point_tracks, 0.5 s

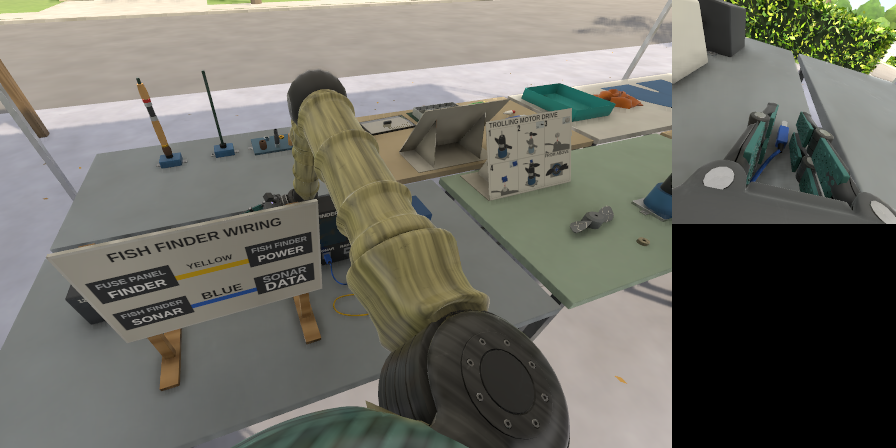R -315 -8 1071, -91 39 10, -20 -65 73, 27. Base. Head -53 42. Camera 747, 0 -74 -67
0: (275.7, 207.0, 1.059)
1: (244.9, 225.0, 1.053)
2: (245.1, 216.3, 1.088)
base: (0.000, 0.000, 0.000)
head: (-0.927, 0.733)

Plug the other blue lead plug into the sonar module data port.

0: (276.0, 209.0, 1.065)
1: (245.4, 227.0, 1.059)
2: (245.6, 218.2, 1.094)
head: (-0.925, 0.734)
